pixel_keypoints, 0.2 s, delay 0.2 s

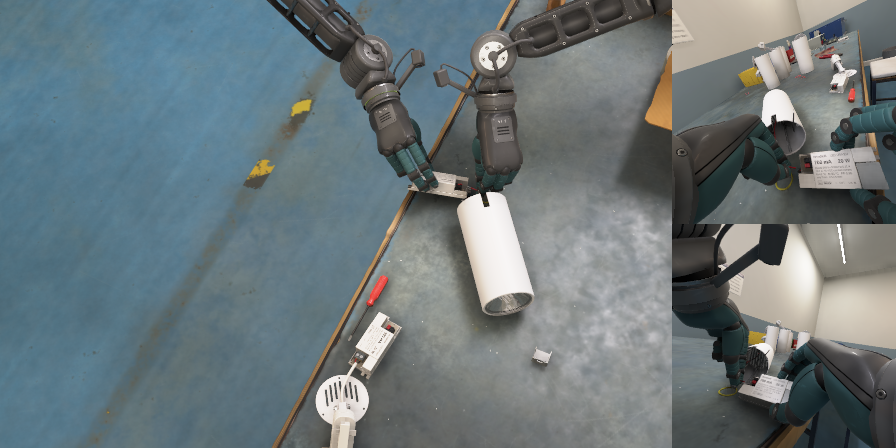R 152 -78 1548, 52 79 32, -12 43 -89, 34, tips 16 22 124, 23 71 125, 7 71 125, -10 43 56. L 237 -58 1537, -10 64 76, -25 -76 61, 0, tips 12 -43 124, 17 -52 125, 6 -45 63, -10 -43 56. Base. Camera 1352, -8 -49 -87

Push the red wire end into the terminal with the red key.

R554339501591422496590435505t503529491i499485496m499487495r500499500 L659368500641439500645453500t504491497i502511496m500500500r500501501 B500500500
